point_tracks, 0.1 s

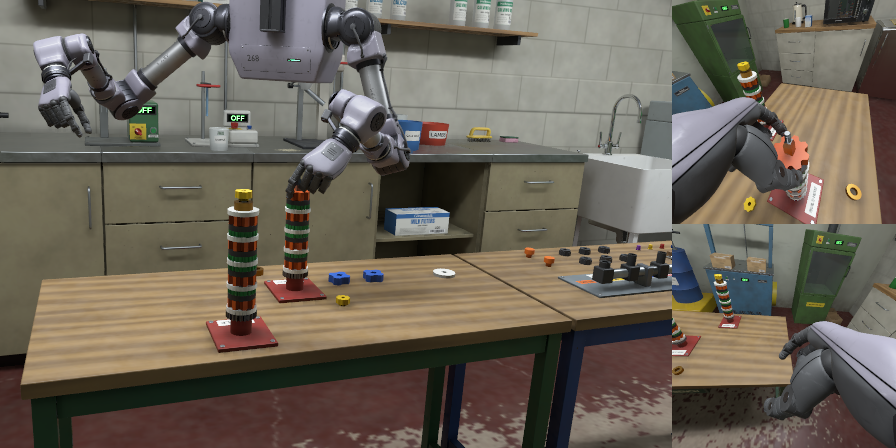R -603 -220 1468, 40 88 26, 0 28 -96, 40, tips 15 9 124, 24 84 126, 5 43 74, -11 40 66, -27 38 59. L -78 -67 1355, -43 78 44, 46 -23 86, 30, tips 16 -14 124, 23 -74 126, 5 -45 63, -12 -43 56, -28 -41 51. Base. Camera 493, 6 -97 -24
0: (53.5, 82.3, 1.437)
1: (84.9, 128.1, 1.497)
2: (74.8, 131.6, 1.440)
3: (0.015, 0.009, 0.124)
4: (0.024, 0.084, 0.126)
5: (0.005, 0.043, 0.074)
6: (-0.011, 0.040, 0.066)
7: (-0.027, 0.038, 0.059)
10: (322.4, 146.1, 1.302)
11: (304.9, 190.1, 1.377)
12: (293.1, 194.4, 1.334)
13: (0.016, -0.014, 0.124)
14: (0.023, -0.074, 0.126)
15: (0.005, -0.045, 0.063)
16: (-0.012, -0.043, 0.056)
17: (-0.028, -0.041, 0.051)
base: (0.000, 0.000, 0.000)

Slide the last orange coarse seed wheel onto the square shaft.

0: (53.5, 82.2, 1.437)
1: (84.8, 128.0, 1.497)
2: (74.9, 131.6, 1.440)
4: (0.023, 0.084, 0.125)
5: (0.005, 0.043, 0.073)
10: (322.3, 146.8, 1.303)
11: (307.9, 189.7, 1.389)
12: (289.8, 196.3, 1.323)
13: (0.015, 0.005, 0.125)
14: (0.025, -0.100, 0.126)
15: (0.005, -0.044, 0.070)
16: (-0.012, -0.041, 0.061)
17: (-0.028, -0.039, 0.054)
